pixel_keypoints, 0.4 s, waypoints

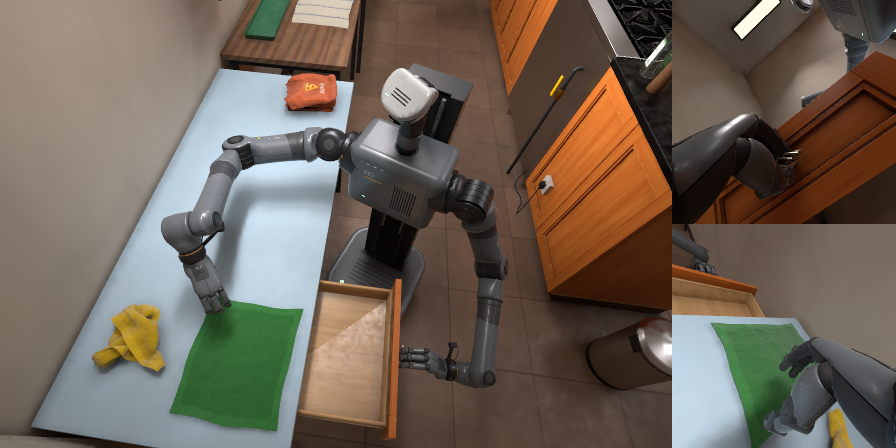R -319 189 968, -2 54 84, 43 76 -48, 62, tips 17 7 124, 27 86 124, 6 86 125, -16 86 121. L 207 414 1099, -95 6 30, 28 56 78, 10, tips 18 -34 122, 25 -60 124, 6 -61 123, -14 -58 121. Base. Camera 1841, 2 -54 -84

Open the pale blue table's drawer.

R372573500380579501389621497t500500500i500500500m500501500r500500500 L607700499568697496567696503t502478491i499511496m500503499r500500500 B500500500
